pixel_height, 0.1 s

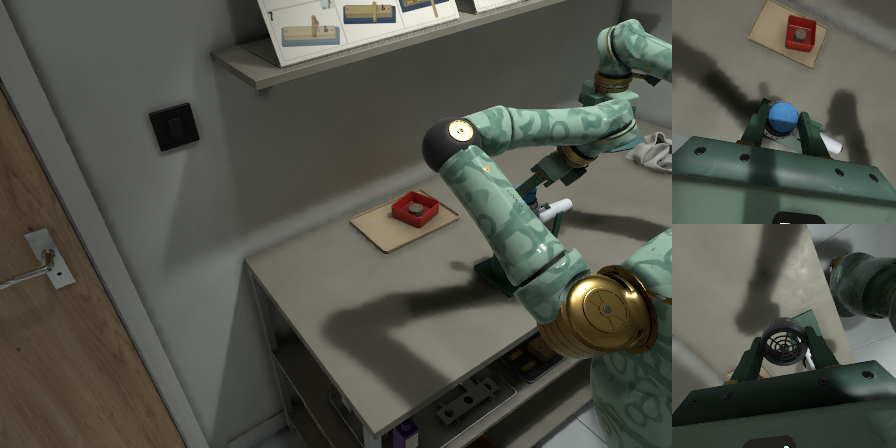R 536 524 957, 1 100 2, 27 1 -96, 55. L 353 555 838, -38 82 43, 74 0 67, 40. Base. Camera 802, -5 59 80, 100 8 0

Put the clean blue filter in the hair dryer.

R596139278500500500490 L526187242500500500498 B500500500
